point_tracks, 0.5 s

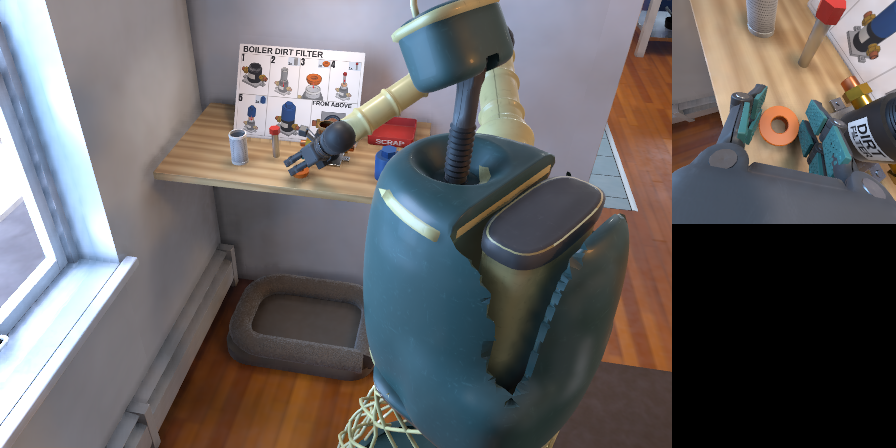R -111 -184 1804, -52 21 82, 71 -42 56, 53. Base. Camera 987, 0 -80 -60
0: (318.1, 149.2, 1.705)
1: (289.0, 166.2, 1.784)
2: (307.1, 157.4, 1.825)
base: (0.000, 0.000, 0.000)

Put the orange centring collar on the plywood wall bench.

0: (318.3, 151.3, 1.708)
1: (285.7, 169.6, 1.779)
2: (310.4, 157.5, 1.835)
